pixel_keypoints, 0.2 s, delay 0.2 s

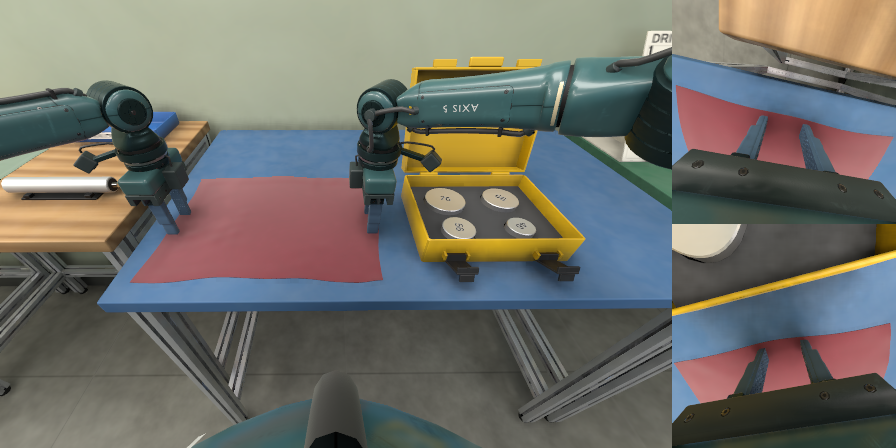R 68 -13 535, 0 74 67, 0 67 -74, 46. L -304 -11 532, 0 74 67, 0 -67 74, 46. Base. Head 0 42. Camera 1184, 0 -74 -67

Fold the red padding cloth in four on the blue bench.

R540410508 L315411507 E500500
